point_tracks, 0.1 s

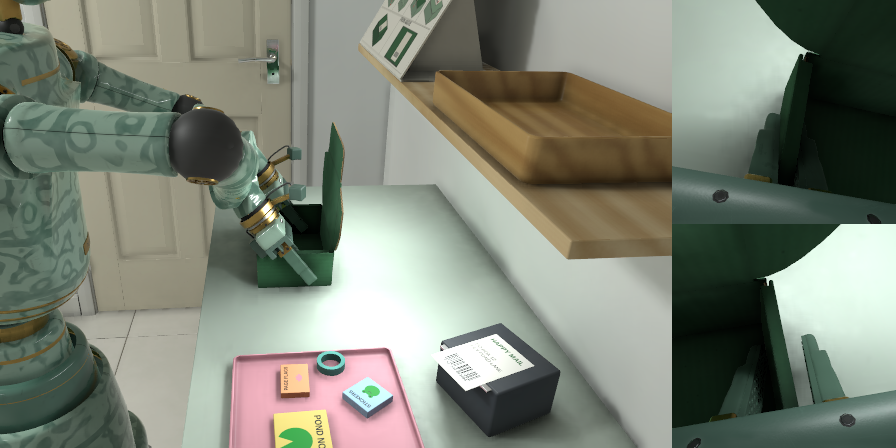R -51 89 1041, 61 75 25, 10 24 -97, 31. L -75 0 1236, 57 71 42, 11 44 -89, 9. Base. Camera 1366, 3 -90 -43
0: (265.0, 222.7, 1.011)
1: (306.5, 267.6, 1.066)
2: (308.0, 276.7, 1.016)
10: (266.0, 182.1, 1.185)
11: (300.7, 225.9, 1.223)
12: (299.9, 220.1, 1.249)
base: (0.000, 0.000, 0.000)

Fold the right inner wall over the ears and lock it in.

0: (265.5, 228.7, 1.012)
1: (307.3, 273.2, 1.066)
2: (308.7, 282.4, 1.017)
10: (266.2, 184.5, 1.189)
11: (300.8, 226.9, 1.231)
12: (300.2, 222.8, 1.249)
